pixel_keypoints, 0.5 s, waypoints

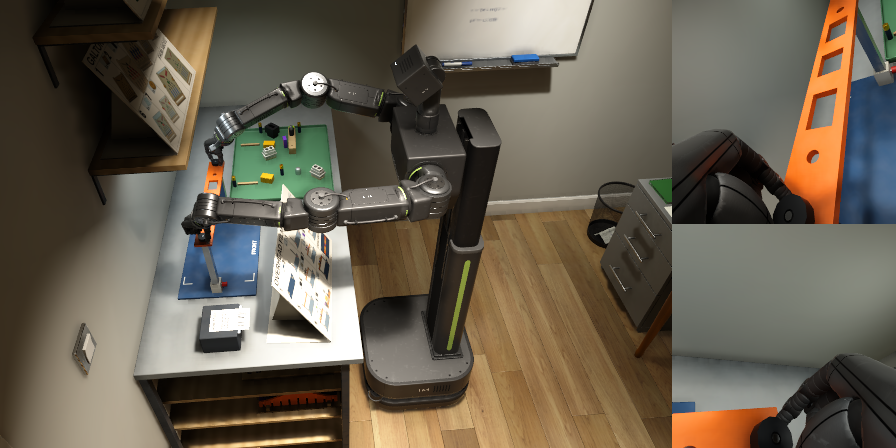R -407 -213 1868, 1 72 69, -76 -44 47, 15, tips 11 19 104, 13 57 105, 5 37 55, -8 34 49, -18 33 45. L -388 35 1609, 2 72 69, 71 47 -51, 16, tips 13 -19 105, 12 -58 106, 6 -37 55, -8 -34 50, -18 -33 45. Base. Camera 1386, -2 -72 -69

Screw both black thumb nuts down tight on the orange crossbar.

R374361500386407501374403499t501495500i500506500m500500504r500500503l500499502 L360471500374520502361514499t499506500i500494500m500501504r500500502l501500500 B500500500
